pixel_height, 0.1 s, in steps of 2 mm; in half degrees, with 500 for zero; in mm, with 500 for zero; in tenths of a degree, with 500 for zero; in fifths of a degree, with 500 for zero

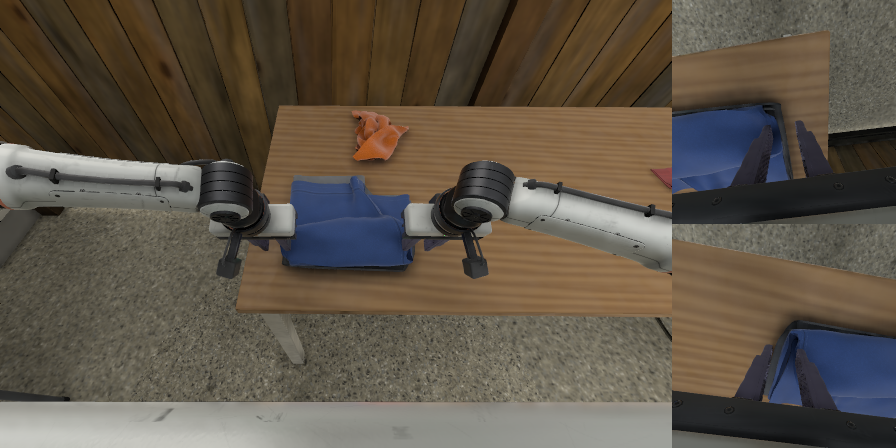R 170 516 315, -5 96 29, -100 -5 -1, 35. L -125 515 315, 4 95 29, -100 4 2, 35. Base. Head 0 55. Camera 1352, 0 81 58, 100 0 0

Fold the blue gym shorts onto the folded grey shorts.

R421243418500501497500 L271243419500499502499 B500500500
